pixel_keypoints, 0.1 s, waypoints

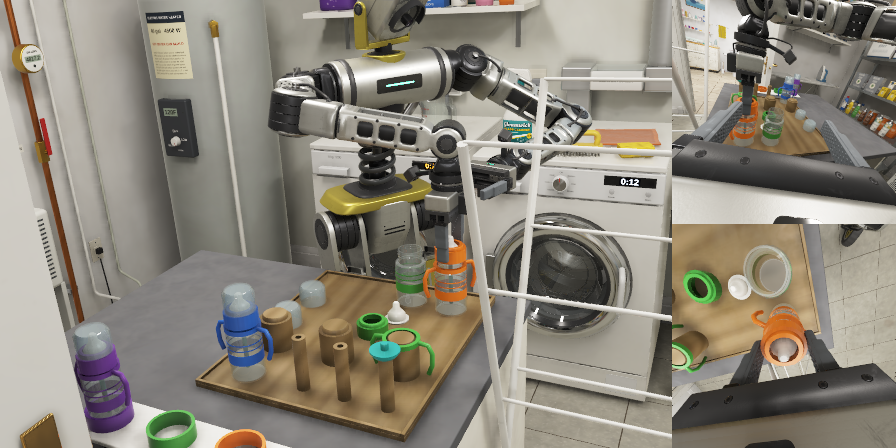R 212 47 1295, 8 93 35, 53 -34 78, 56. L 256 -72 1429, -72 31 -63, -69 -20 69, 110. Base. Camera 655, -8 -93 -36

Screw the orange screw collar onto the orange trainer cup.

R611448501601548509623532494 L656423501597438501651454499 B500500500
